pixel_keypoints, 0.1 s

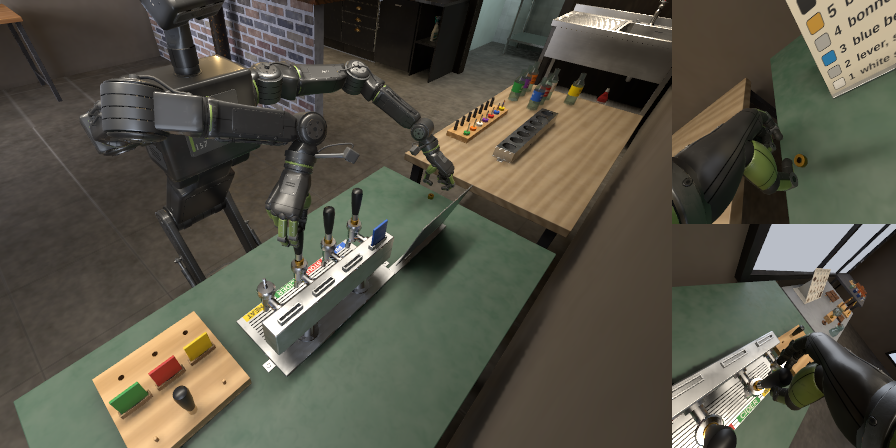R -85 22 730, -3 73 69, -34 64 -69, 33, tips 14 22 125, 24 70 125, 6 69 125, -10 40 59, -22 39 54. L 369 -132 1235, -4 73 68, -85 -38 37, 19, tips 17 -23 106, 17 -70 108, 6 -43 74, -10 -40 66, -22 -39 60. Base. Camera 1590, 3 -73 -69

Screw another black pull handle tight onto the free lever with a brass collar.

R456446501459498505460527497t501499500i500501500m500503500r500499503l500500502 L607402500592441502605448498t500500500i500500500m500500500r500500500l500500499 B500500500
